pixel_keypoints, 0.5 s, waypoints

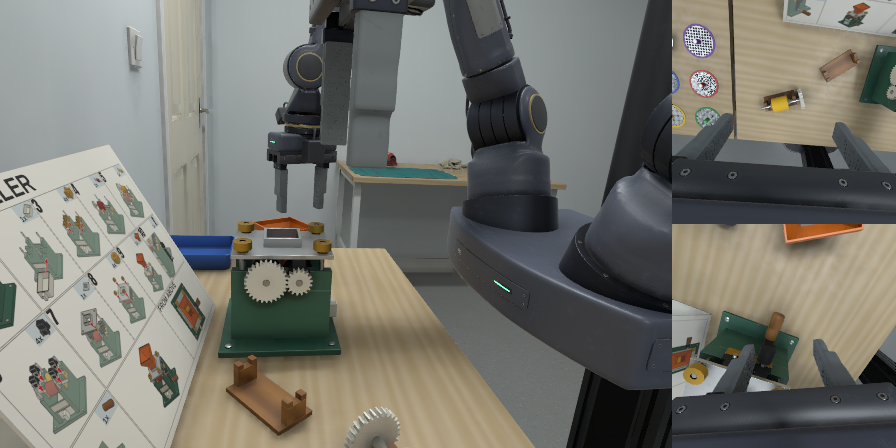R -62 -36 760, -6 96 28, 82 -11 56, 63. L 7 -58 283, -6 96 27, -15 -28 95, 110. Base. Camera 345, 6 -96 -27

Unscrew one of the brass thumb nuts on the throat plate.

R491356266468489283504484270 L524099497496357498532383498 B500500500
